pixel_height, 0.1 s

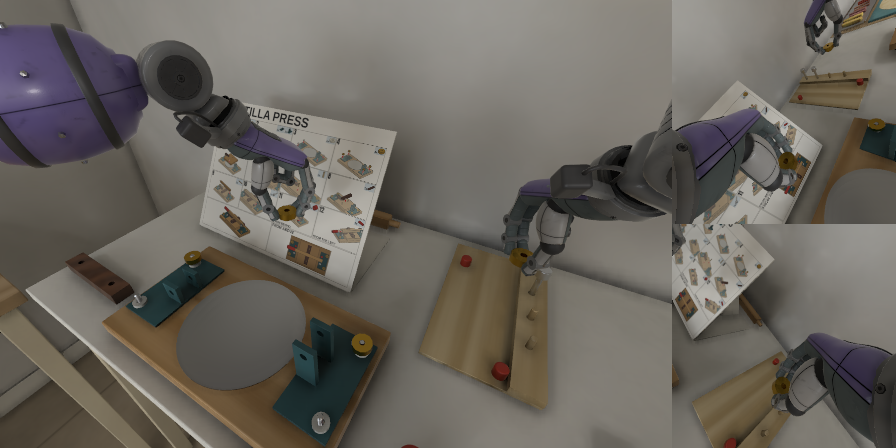R 241 264 292, 0 100 0, 7 0 100, 22, tips 15 27 124, 23 64 125, 6 65 125, -10 43 56. L -78 262 396, -1 100 0, -89 -1 -45, 22, tips 16 -28 124, 24 -66 125, 6 -64 125, -10 -43 56. Base. Camera 446, 0 59 81, 100 0 0

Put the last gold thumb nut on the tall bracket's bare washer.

R522254182500500500485t500509498i500496500m501496499r500500500 L285208184500500500485t500492498i499505499m500504499r500500500 B499503499
